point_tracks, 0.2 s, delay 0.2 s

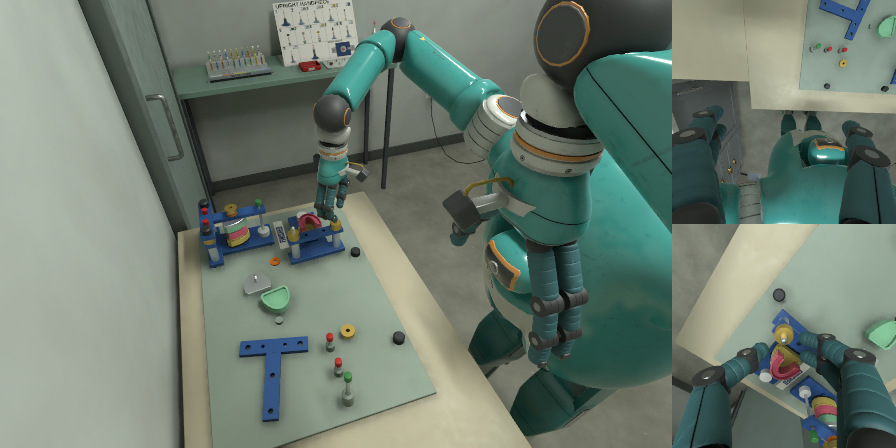R -3 -36 897, 2 75 66, -46 59 -66, 34, tips 0 -26 146, 12 24 146, -12 25 147. L 162 59 383, 2 75 66, -30 -63 72, 126, tips 0 75 145, 12 -74 147, -12 -74 147. Base. Camera 707, -2 -75 -66
0: (332.5, 163.7, 0.818)
1: (339.0, 201.3, 0.914)
2: (328.4, 214.4, 0.879)
3: (0.000, -0.026, 0.146)
4: (0.012, 0.024, 0.146)
5: (-0.012, 0.025, 0.147)
10: (538.1, 183.9, 0.303)
11: (459.4, 234.8, 0.435)
12: (550.2, 345.6, 0.330)
13: (0.000, 0.075, 0.145)
14: (0.012, -0.074, 0.147)
15: (-0.012, -0.074, 0.147)
base: (0.000, 0.000, 0.000)

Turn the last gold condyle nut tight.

0: (332.6, 166.0, 0.823)
1: (331.5, 202.5, 0.922)
2: (336.7, 216.6, 0.883)
3: (0.000, -0.025, 0.146)
10: (538.1, 184.0, 0.303)
11: (459.4, 234.9, 0.435)
12: (550.3, 345.6, 0.330)
